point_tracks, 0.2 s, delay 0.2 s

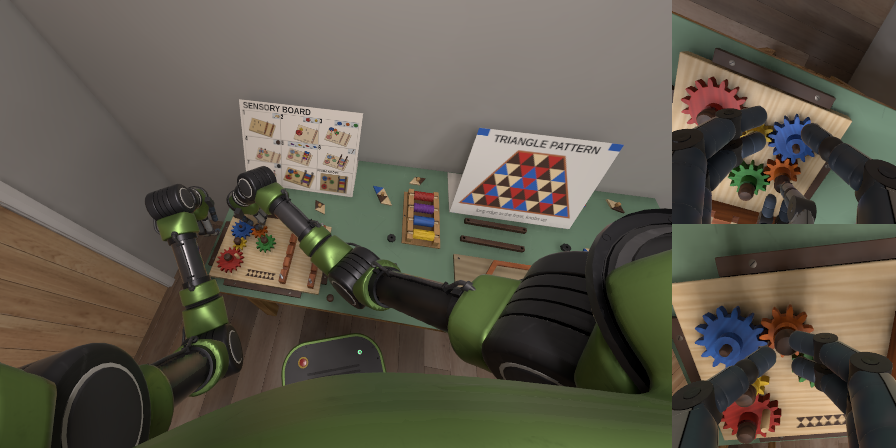R -268 -4 868, 0 49 87, 99 15 -9, 11, tips 0 -15 145, 12 13 147, -12 13 147. L -383 0 825, 0 49 87, -13 -87 48, 27, tips 0 22 145, 12 -22 146, -12 -21 146. Base. Camera 838, 0 -48 -88
0: (242.3, 201.3, 0.763)
1: (249.2, 221.0, 0.869)
2: (258.0, 222.4, 0.866)
3: (0.000, -0.015, 0.145)
4: (0.012, 0.013, 0.147)
5: (-0.012, 0.013, 0.147)
10: (195.1, 201.8, 0.720)
11: (213.4, 216.8, 0.836)
12: (212.1, 229.7, 0.814)
13: (0.000, 0.022, 0.145)
14: (0.012, -0.022, 0.146)
15: (-0.012, -0.021, 0.146)
base: (0.000, 0.000, 0.000)

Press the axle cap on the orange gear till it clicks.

0: (243.9, 204.3, 0.776)
1: (251.9, 223.6, 0.882)
2: (257.7, 224.5, 0.880)
3: (0.000, -0.008, 0.145)
4: (0.012, 0.004, 0.147)
5: (-0.012, 0.005, 0.147)
10: (195.1, 201.9, 0.720)
11: (213.4, 216.8, 0.836)
12: (212.1, 229.7, 0.813)
14: (0.012, -0.021, 0.146)
15: (-0.012, -0.021, 0.147)
